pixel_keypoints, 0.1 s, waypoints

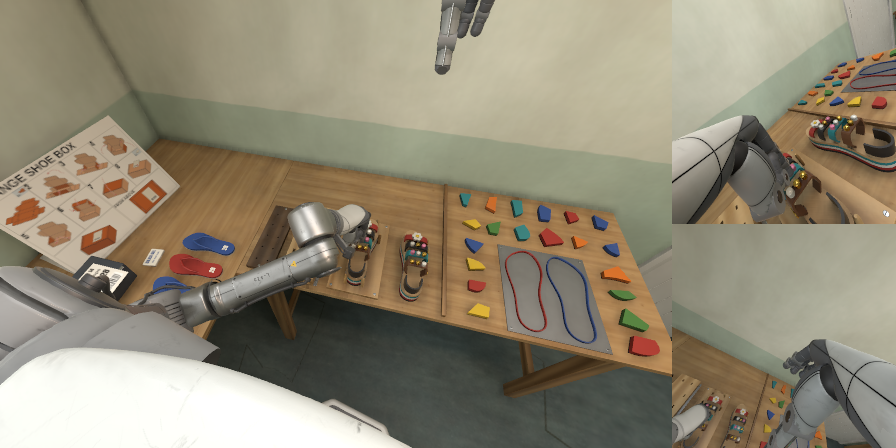R 139 -227 357, 0 62 78, 41 -72 57, 104, tips 9 -10 133, 25 112 135, 7 113 135, -11 113 131. L 65 40 767, 18 54 82, -61 72 -34, 0, tips 23 -48 87, 19 -51 134, 7 -47 80, -11 -44 71. Base. Head 24 52. Camera 763, 0 -62 -79

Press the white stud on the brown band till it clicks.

R649085499599256500618202500 L517483500521525500525517500t500499501i499500501m500500499r500500500 B500500500
